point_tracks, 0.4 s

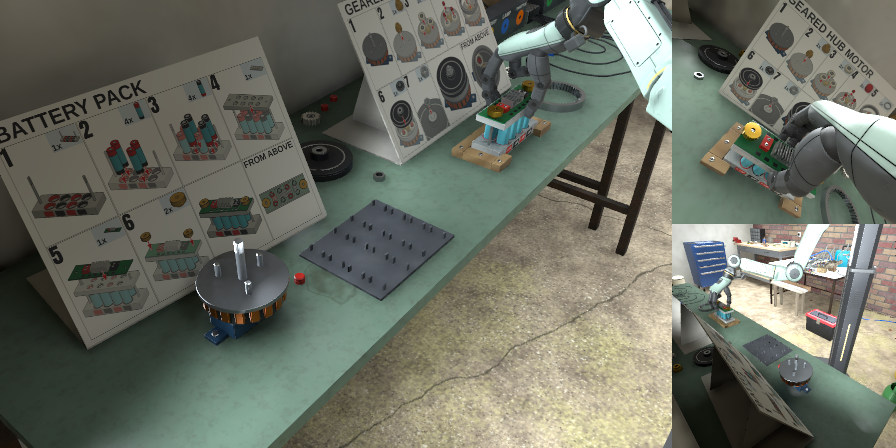R 324 -224 1229, -3 78 62, -77 -41 49, 52, tips 20 20 149, 31 91 150, 8 91 150, -14 52 67. Base. Camera 642, -1 -80 -60
0: (523.9, 39.3, 1.155)
1: (528.3, 107.7, 1.212)
2: (493.4, 95.0, 1.247)
3: (0.020, 0.020, 0.149)
4: (0.031, 0.091, 0.150)
5: (0.008, 0.091, 0.150)
6: (-0.014, 0.052, 0.067)
base: (0.000, 0.000, 0.000)

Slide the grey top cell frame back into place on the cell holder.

0: (521.0, 37.5, 1.156)
1: (523.8, 104.8, 1.215)
2: (495.8, 95.4, 1.244)
3: (0.022, 0.053, 0.141)
4: (0.029, 0.075, 0.147)
5: (0.008, 0.076, 0.146)
